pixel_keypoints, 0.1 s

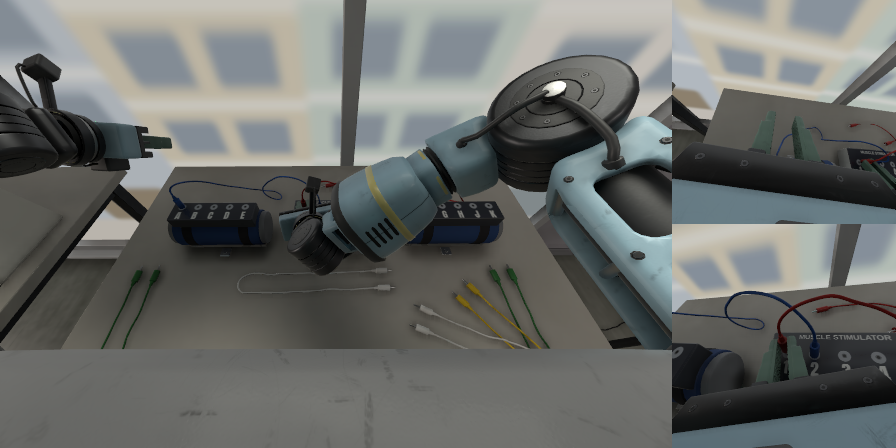R -78 -45 548, -22 -40 89, 97 -21 15, 11. L -348 -158 433, 7 -31 95, 100 7 -5, 25. Base. Head 0 54. Camera 1306, 0 -59 -81

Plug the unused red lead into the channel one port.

R473503509463474509472472506 L251373500 B500500500
